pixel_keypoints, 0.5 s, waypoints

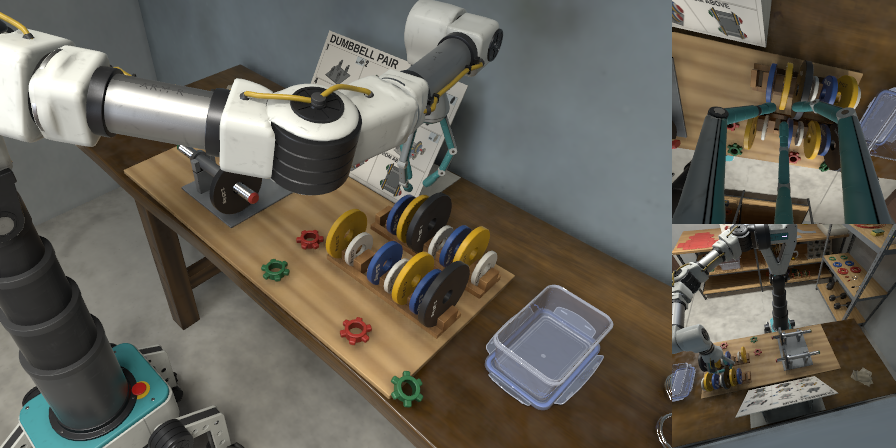R 150 -82 1020, -1 75 66, 43 60 -67, 29, tips 0 -20 199, 18 11 199, -18 10 199. Base. Camera 797, 0 -75 -66

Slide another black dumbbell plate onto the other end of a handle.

R607365498588438496610455500t500501500i500500500m499500501 B500500500
